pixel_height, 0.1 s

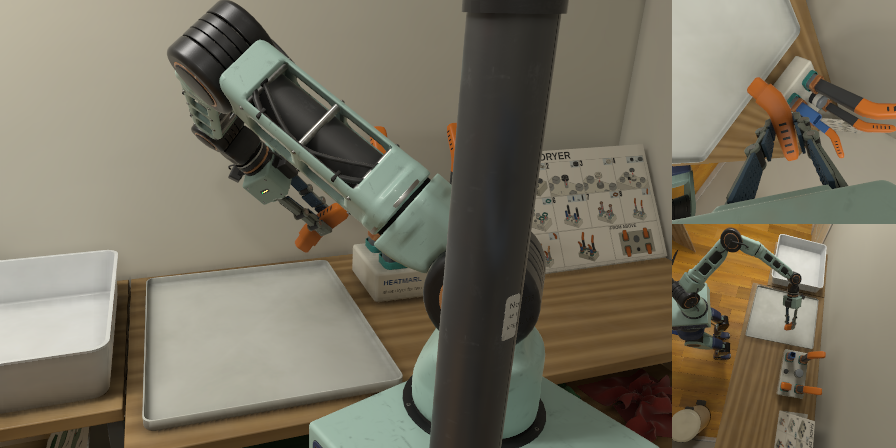R -23 393 1070, 61 71 36, 9 -51 85, 31. Base. Camera 608, 0 35 94, 100 -1 0

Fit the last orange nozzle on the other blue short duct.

R341202238505500482469 B500500500
